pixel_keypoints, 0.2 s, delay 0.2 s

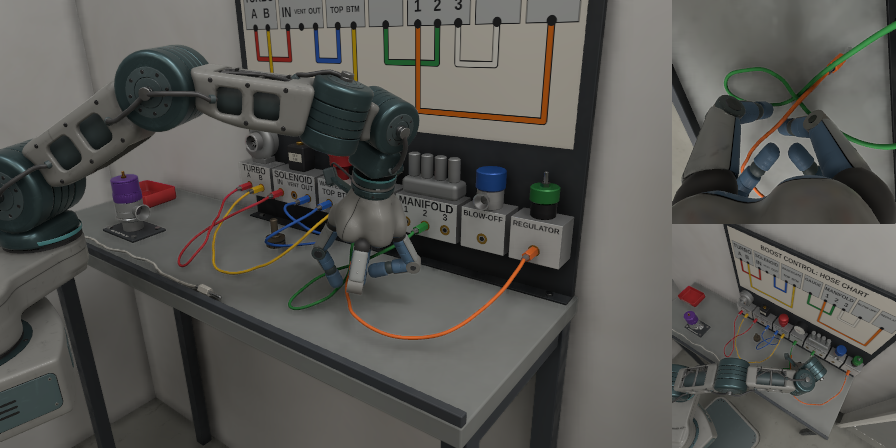R 34 87 856, -10 84 53, 98 17 -9, 34, tips 0 -33 158, 1 0 152, 0 20 124, -21 0 124. Base. Camera 431, -5 -93 -36

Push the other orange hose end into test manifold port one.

R531484500505579500537588500t500504501i500500500m500501501r500500500 B500500500
